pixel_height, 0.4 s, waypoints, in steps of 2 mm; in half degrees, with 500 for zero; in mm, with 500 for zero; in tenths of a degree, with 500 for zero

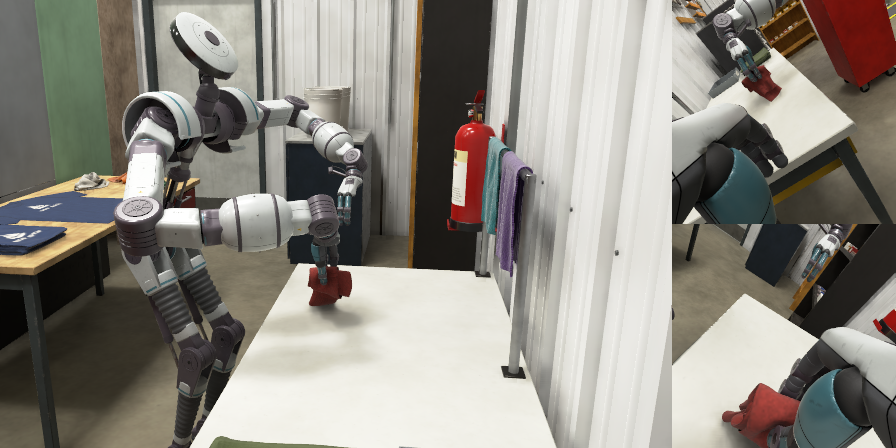R -28 588 1621, 2 100 9, 20 -9 97, 18, tips 22 39 153, 29 78 155, 5 79 154. L 37 579 2219, -3 98 -17, 13 17 98, 76, tips 21 -10 153, 30 -106 155, 6 -106 154. Base. Camera 1502, 0 26 97, 100 0 0

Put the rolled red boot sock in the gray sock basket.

R326259482500523500482t501515496i500490497m500495499 L344218462500500500501t500500500i500500500m500501500 B500500500
